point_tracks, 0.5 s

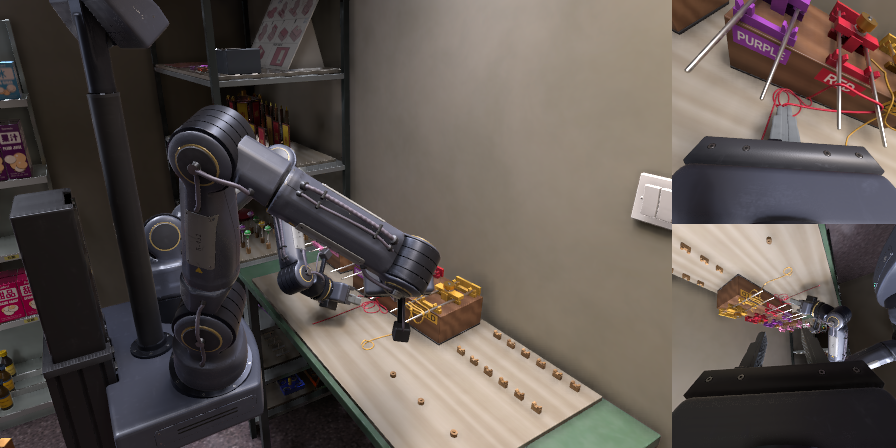R 101 121 872, -1 28 96, -100 4 -2, 50. L 53 209 1279, 68 35 65, 69 1 -73, 0. Base. Camera 1522, -2 -93 -37
0: (398.3, 277.4, 0.757)
1: (407.7, 287.5, 0.873)
2: (370.4, 289.0, 0.871)
10: (324.1, 288.2, 1.202)
11: (357.3, 300.0, 1.272)
12: (352.0, 299.1, 1.287)
base: (0.000, 0.000, 0.000)

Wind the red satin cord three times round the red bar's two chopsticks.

0: (398.3, 277.4, 0.757)
1: (407.7, 287.4, 0.873)
2: (370.4, 289.0, 0.871)
10: (334.2, 256.6, 1.175)
11: (367.5, 270.0, 1.246)
12: (362.0, 269.4, 1.260)
